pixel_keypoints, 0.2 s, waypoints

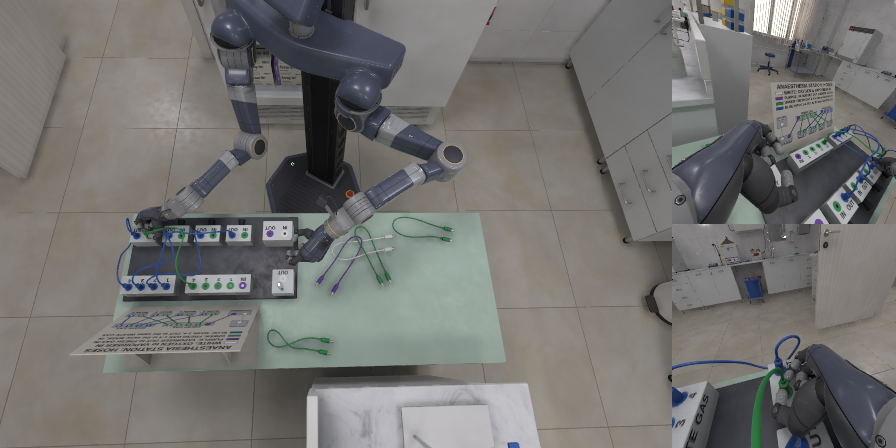R -640 42 1192, -37 81 46, -87 -47 12, 4, tips 19 33 106, 18 60 107, 6 44 68, -10 41 60, -21 40 56. L -133 64 1002, -76 4 64, 25 -90 35, 14, tips 17 -27 106, 17 -67 108, 7 -44 74, -10 -40 66, -21 -39 60. Base. Camera 1963, 4 -36 -93

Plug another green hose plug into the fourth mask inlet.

R318469496317516495308509496t498492500i499509501m500498504r500500502l500500503 L483532500454522501451542498t501501501i500500500m500500500r500500500l500500500 B500500500
